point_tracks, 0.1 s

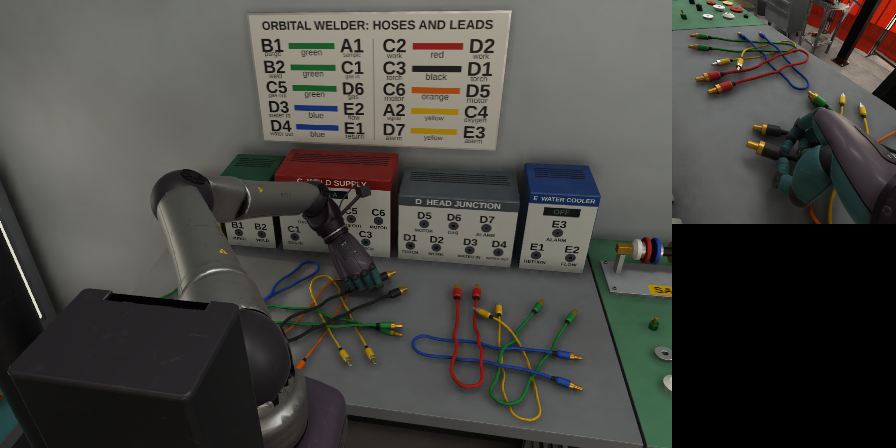R 88 133 1200, 43 68 59, 34 48 -81, 0, tips 17 34 106, 19 54 108, 6 44 69, -10 41 61, -22 40 55. Base. Camera 761, -5 -85 -53
0: (352.9, 247.6, 1.129)
1: (373.3, 280.9, 1.208)
2: (377.0, 286.1, 1.191)
3: (0.017, 0.034, 0.106)
4: (0.019, 0.054, 0.108)
5: (0.006, 0.044, 0.069)
6: (-0.010, 0.041, 0.061)
7: (-0.022, 0.040, 0.055)
base: (0.000, 0.000, 0.000)

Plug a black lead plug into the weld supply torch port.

0: (353.0, 244.7, 1.124)
1: (373.6, 278.3, 1.203)
2: (377.2, 283.5, 1.187)
3: (0.018, 0.036, 0.105)
4: (0.019, 0.052, 0.107)
7: (-0.021, 0.040, 0.055)
